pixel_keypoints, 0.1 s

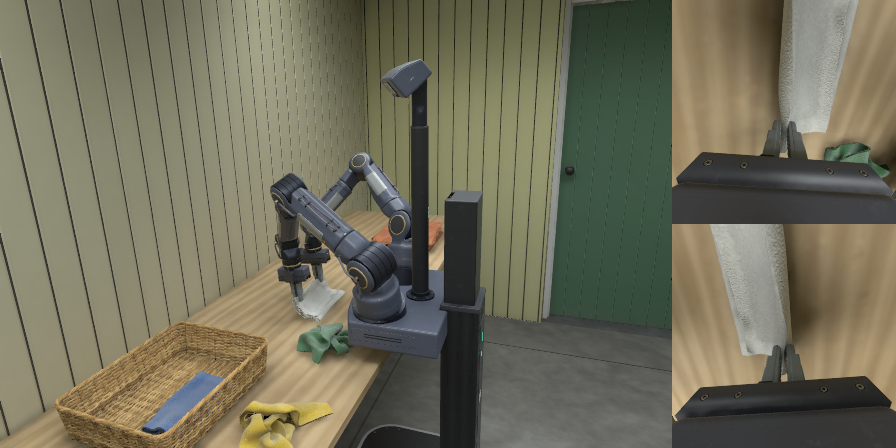R -68 220 1940, 16 96 24, -91 5 41, 7. L -138 272 1779, 15 96 23, 91 -4 -41, 9. Base. Camera 1612, -5 -96 -28

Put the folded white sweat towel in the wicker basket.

R477528495483570497480570495 L455552494463599496458598493 B500500500
